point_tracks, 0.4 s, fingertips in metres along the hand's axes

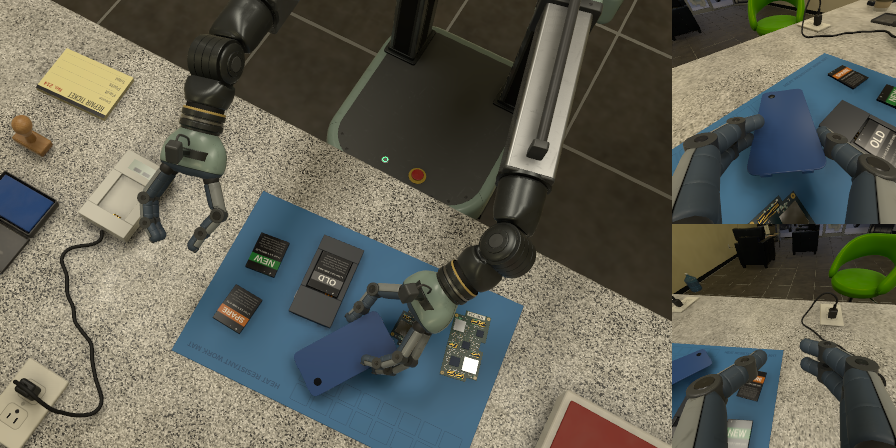R -220 16 1032, -24 96 11, -96 -26 12, 36, tips 0 -27 146, 12 25 146, -12 26 146. L 44 170 1093, -76 55 34, -36 -80 49, 61, tips 0 44 145, 12 -29 146, -12 -41 147. Camera 1117, 3 -42 -91
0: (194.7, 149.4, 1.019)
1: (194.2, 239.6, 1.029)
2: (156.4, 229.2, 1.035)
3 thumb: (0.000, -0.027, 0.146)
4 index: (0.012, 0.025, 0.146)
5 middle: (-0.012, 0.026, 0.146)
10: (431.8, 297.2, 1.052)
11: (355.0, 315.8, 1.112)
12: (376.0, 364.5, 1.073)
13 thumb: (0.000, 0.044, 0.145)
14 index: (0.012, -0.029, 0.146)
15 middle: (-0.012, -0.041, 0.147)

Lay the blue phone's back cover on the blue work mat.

0: (194.7, 149.3, 1.019)
1: (194.2, 239.5, 1.029)
2: (156.2, 229.0, 1.035)
3 thumb: (0.000, -0.028, 0.146)
10: (429.8, 308.2, 1.079)
11: (356.5, 328.5, 1.137)
12: (372.3, 367.8, 1.104)
13 thumb: (0.000, 0.039, 0.145)
14 index: (0.012, -0.030, 0.146)
15 middle: (-0.012, -0.033, 0.146)
